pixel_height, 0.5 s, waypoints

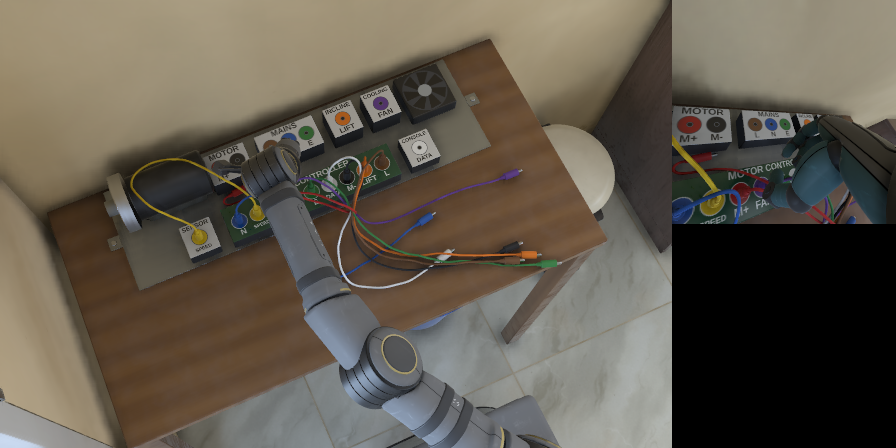R -107 1304 576, -17 98 -8, 39 14 91, 9, tips 14 24 91, 15 55 91, 6 36 63. Base. Camera 1424, -1 94 35, 100 1 0

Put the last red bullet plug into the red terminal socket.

R274185075492535518500t500500500i500500500m500500499 B500500500
